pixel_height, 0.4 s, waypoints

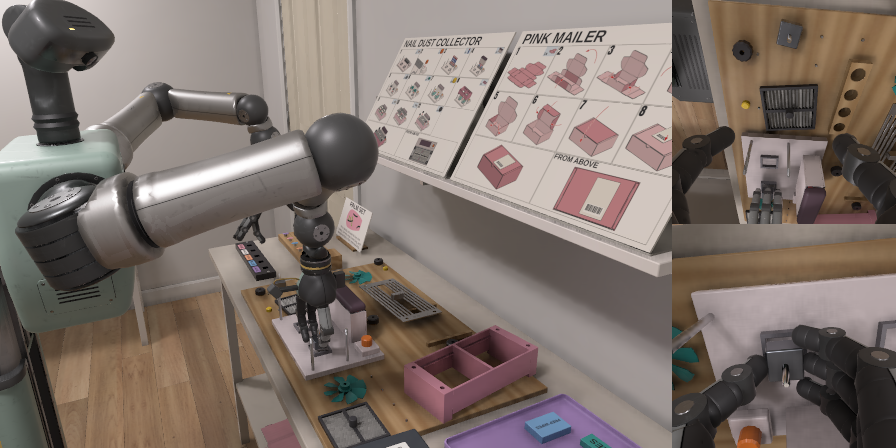R -58 554 925, -1 100 1, -37 -1 93, 24, tips 0 -21 145, 23 15 146, 0 21 147, -23 16 146. L -160 440 1227, 9 97 -22, 93 0 37, 74, tips 0 47 145, 23 -102 129, 0 -45 147, -23 -103 129. Base. Camera 614, -1 32 95, 100 4 0

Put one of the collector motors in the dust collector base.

R319337055500499501485t500502499i500500500m500494499r500501500 L278233174500500500501t500500500i500500501m500499500r500500500 B500500500
